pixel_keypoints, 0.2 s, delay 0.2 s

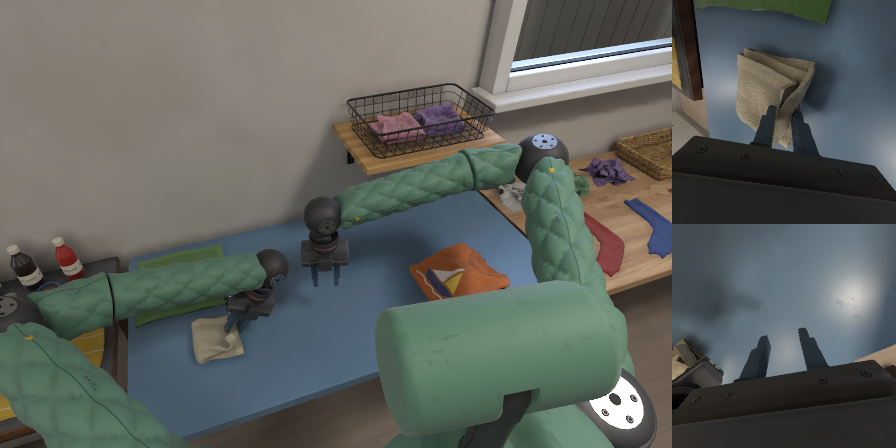R -25 143 1108, 2 77 64, 100 -4 2, 40. L -256 260 1102, -49 76 42, 81 23 53, 23. Base. Camera 1714, -1 -77 -64

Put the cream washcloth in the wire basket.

R487530500 L423599500414650503398648505 B500500500
